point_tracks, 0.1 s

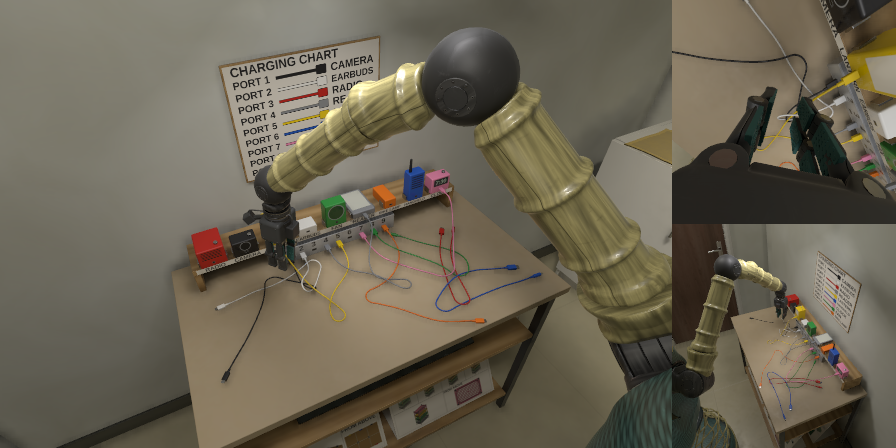R -139 85 1011, -2 74 67, 43 -60 67, 30. Base. Camera 852, -5 -76 -64
0: (277.3, 221.2, 0.930)
1: (275.8, 262.4, 0.994)
2: (285.9, 249.6, 1.028)
base: (0.000, 0.000, 0.000)

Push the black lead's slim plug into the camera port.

0: (263.5, 234.0, 0.897)
1: (266.3, 277.7, 0.955)
2: (270.3, 262.9, 0.993)
